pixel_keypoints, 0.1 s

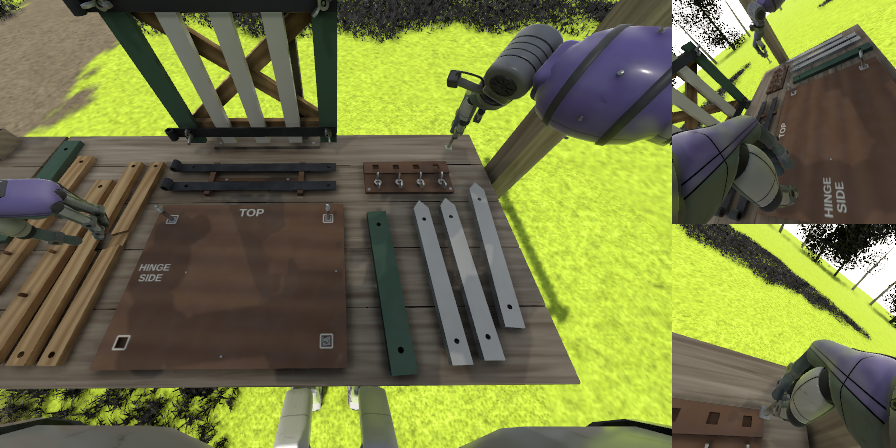R 298 -228 550, 0 49 87, 37 -81 46, 0, tips 15 38 124, 24 55 125, 6 53 125, -10 41 59. L -430 18 383, 0 49 87, -87 43 -25, 20, tips 15 -29 124, 24 -64 125, 7 -65 126, -10 -40 66. Base. Head 0 60. Camera 1332, 0 -50 -87

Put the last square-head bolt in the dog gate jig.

R648282493620361497620356491t500505498i499497499m500496498r500500500 L157450500234523499265506502i500500500m500499500r500500500 B500500500 E500499
